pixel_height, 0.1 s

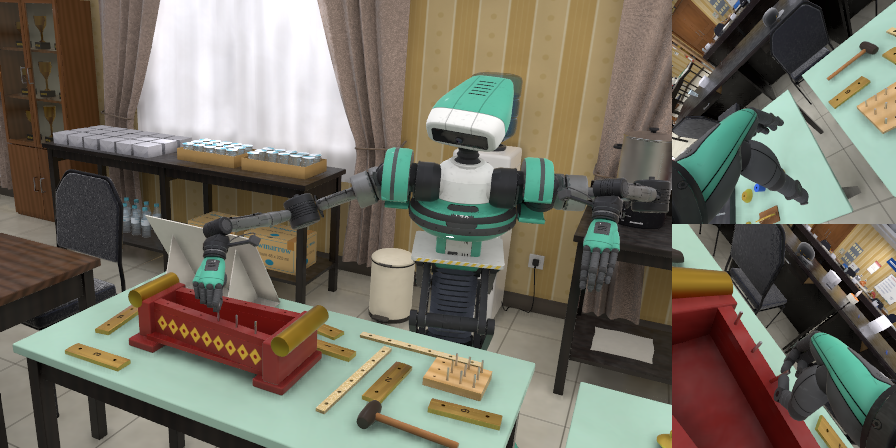R -280 708 1443, 1 100 -9, -1 -9 -100, 0, tips 17 37 105, 19 53 108, 6 45 64, -10 42 57, -22 41 52. L 622 547 1368, 0 100 0, 43 0 90, 96, tips 15 12 123, 21 -106 124, 4 -106 125, -13 -107 122, -28 -104 102. Base. Camera 867, 1 30 95, 100 -4 0

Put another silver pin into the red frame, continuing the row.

R216312156500500500501t501503498i500497498m500500501r500500500l500500501 L587275320 B500500500
